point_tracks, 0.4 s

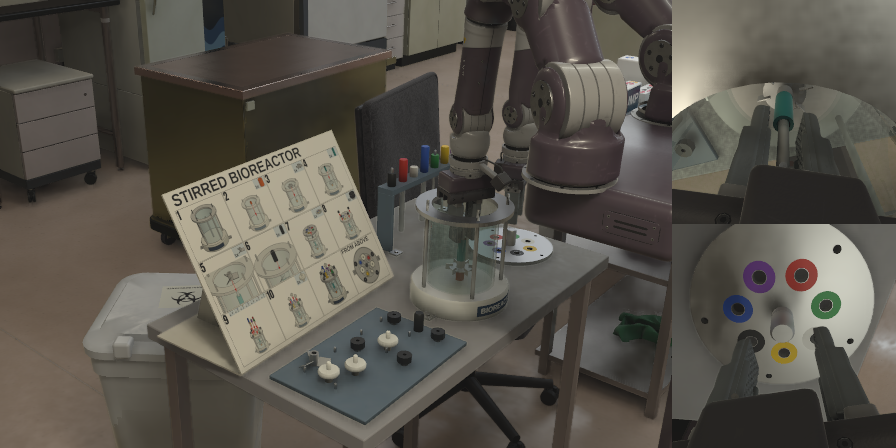R 379 -23 1820, 0 92 40, 39 -36 85, 45. L 237 17 1586, -1 92 40, 92 -15 36, 23. Base. Camera 782, 0 -92 -40
0: (516.9, 159.4, 1.773)
1: (508.9, 217.9, 1.793)
2: (515.2, 207.2, 1.847)
10: (466.4, 171.8, 1.538)
11: (471.8, 230.5, 1.594)
12: (451.9, 234.1, 1.578)
base: (0.000, 0.000, 0.000)

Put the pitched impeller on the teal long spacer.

0: (517.0, 159.3, 1.772)
1: (509.1, 217.9, 1.792)
2: (515.4, 207.1, 1.847)
10: (465.8, 132.0, 1.501)
11: (471.4, 193.5, 1.557)
12: (451.1, 196.8, 1.541)
